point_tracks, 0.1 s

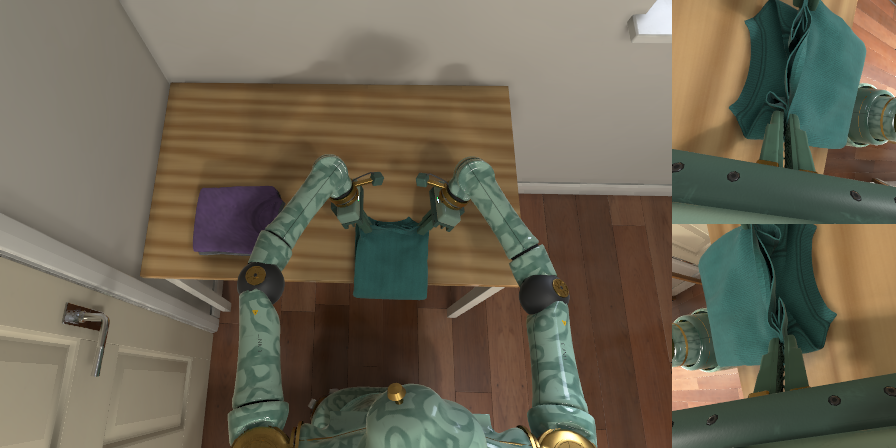R 216 10 1209, -41 56 72, 4 -78 62, 4. L 77 6 1208, 44 57 70, -5 79 -61, 4. Base. Camera 2015, -3 -31 -95
0: (449.3, 198.7, 1.122)
1: (421.7, 231.0, 1.202)
2: (421.1, 223.5, 1.217)
10: (345.5, 196.2, 1.125)
11: (365.7, 229.3, 1.201)
12: (365.8, 221.6, 1.216)
base: (0.000, 0.000, 0.000)

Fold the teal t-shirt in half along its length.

0: (448.4, 199.3, 1.133)
1: (421.2, 231.1, 1.213)
2: (420.5, 223.7, 1.228)
10: (345.8, 196.9, 1.136)
11: (365.8, 228.9, 1.213)
12: (365.9, 222.6, 1.226)
